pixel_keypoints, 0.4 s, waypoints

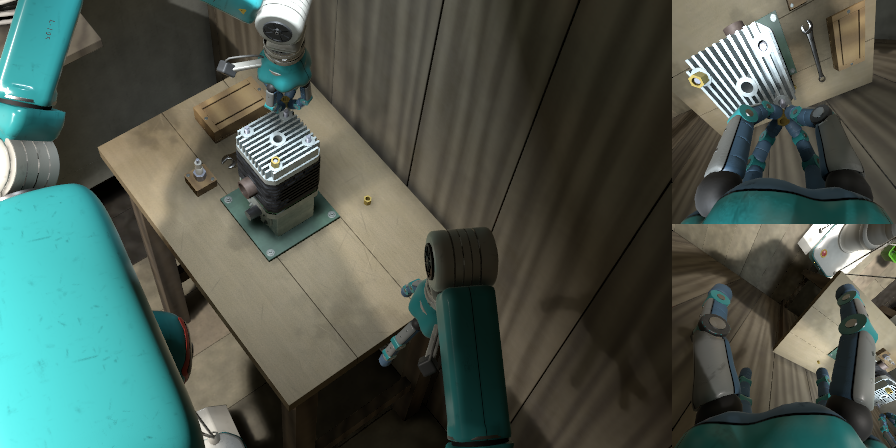R 129 146 1172, -4 50 86, -45 -78 43, 126, tips 0 -73 123, 72 0 123, 0 72 123, -72 0 123. L -81 -198 1426, -4 44 90, -85 -49 19, 9, tips 0 11 122, 12 0 122, 0 -12 122, -11 0 123. Base. Camera 1399, 4 -50 -86

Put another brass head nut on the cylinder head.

R610606501625737501570597501m500500500 L448248505444311504454320505t500494497i492501496m500509495r509501496 B500500500
